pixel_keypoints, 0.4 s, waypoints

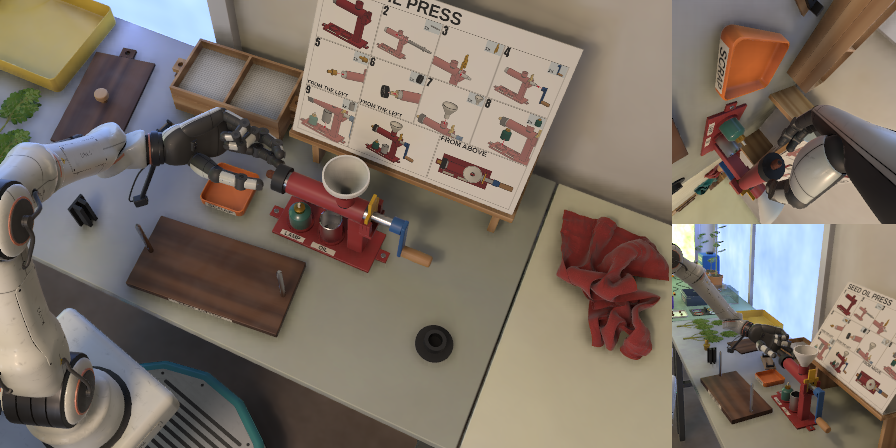R -136 -104 1346, 91 38 -19, 40 -61 69, 66, tips 21 23 176, 34 110 178, 9 110 178, -14 57 94, -30 56 85. Base. Camera 1307, 0 -46 -89

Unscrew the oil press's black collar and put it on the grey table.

R388393497432450500453404493t500500500i501500500m501500500l500500500
